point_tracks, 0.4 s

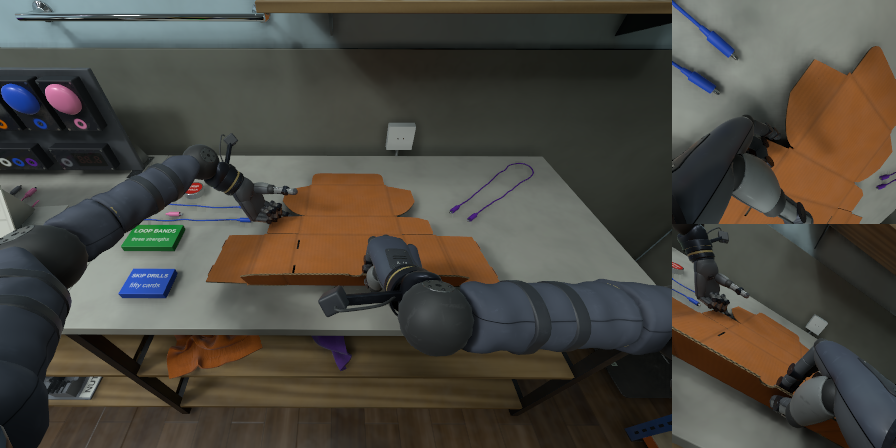R 58 88 519, -14 45 88, 0 -89 45, 0, tips 16 35 124, 20 47 125, 5 48 124, -12 48 122, -28 49 109. L -111 -46 732, 97 22 7, 18 -52 -83, 69, tips 15 10 124, 15 -104 124, 6 -44 74, -10 -40 66, -21 -39 60. Base. Head 10 45. Camera 563, 0 -70 -71
0: (388.7, 247.5, 0.413)
1: (368.5, 278.5, 0.515)
2: (367.9, 267.5, 0.524)
3: (0.016, 0.035, 0.124)
4: (0.020, 0.047, 0.125)
5: (0.005, 0.048, 0.124)
6: (-0.012, 0.048, 0.122)
7: (-0.028, 0.049, 0.109)
10: (241.9, 193.8, 0.724)
11: (291.2, 193.7, 0.695)
12: (289.4, 214.4, 0.769)
13: (0.015, 0.010, 0.124)
14: (0.015, -0.104, 0.124)
15: (0.006, -0.044, 0.074)
16: (-0.010, -0.040, 0.066)
17: (-0.021, -0.039, 0.060)
base: (0.000, 0.000, 0.000)
head: (0.178, 0.789)

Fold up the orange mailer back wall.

0: (387.0, 254.3, 0.424)
1: (367.5, 283.4, 0.525)
2: (367.0, 272.5, 0.534)
3: (0.018, 0.056, 0.116)
4: (0.019, 0.037, 0.121)
5: (0.005, 0.042, 0.121)
6: (-0.012, 0.045, 0.120)
10: (253.0, 195.5, 0.722)
11: (302.6, 195.4, 0.693)
12: (300.0, 216.0, 0.767)
14: (0.015, -0.104, 0.125)
16: (-0.010, -0.040, 0.065)
